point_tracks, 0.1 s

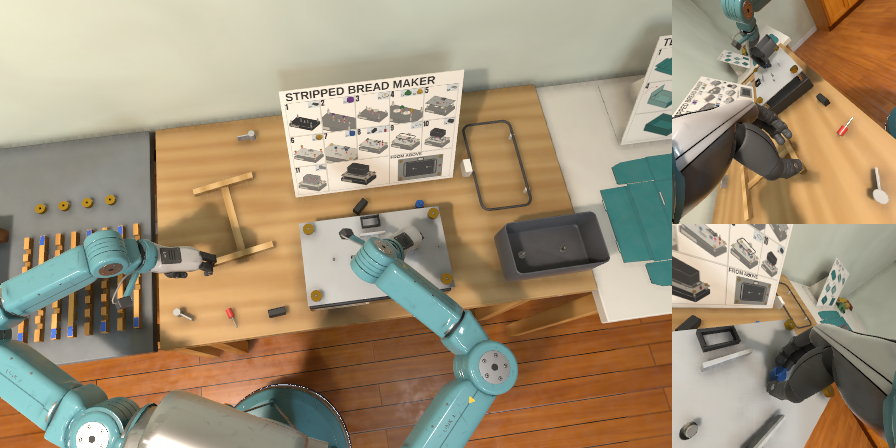R 146 59 1127, 0 31 95, 81 -56 18, 28, tips 15 25 124, 24 68 125, 6 68 125. L -312 105 1075, 0 32 95, -97 24 -8, 35, tips 15 -22 124, 24 -72 125, 6 -72 125. Base. Camera 1195, 0 -32 -95
0: (405.1, 233.3, 1.013)
1: (389.9, 254.3, 1.123)
2: (406.2, 242.5, 1.131)
3: (0.015, 0.025, 0.124)
4: (0.024, 0.068, 0.125)
5: (0.006, 0.068, 0.125)
10: (176.8, 257.0, 0.961)
11: (181.5, 273.7, 1.072)
12: (206.0, 267.6, 1.077)
13: (0.015, -0.022, 0.124)
14: (0.024, -0.072, 0.125)
15: (0.006, -0.072, 0.125)
base: (0.000, 0.000, 0.000)

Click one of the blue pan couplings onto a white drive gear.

0: (405.5, 232.8, 1.008)
1: (390.1, 254.2, 1.118)
2: (406.5, 242.4, 1.126)
5: (0.007, 0.069, 0.125)
10: (176.8, 257.0, 0.961)
11: (181.5, 273.7, 1.073)
12: (206.0, 267.6, 1.077)
13: (0.016, -0.021, 0.124)
15: (0.007, -0.072, 0.125)
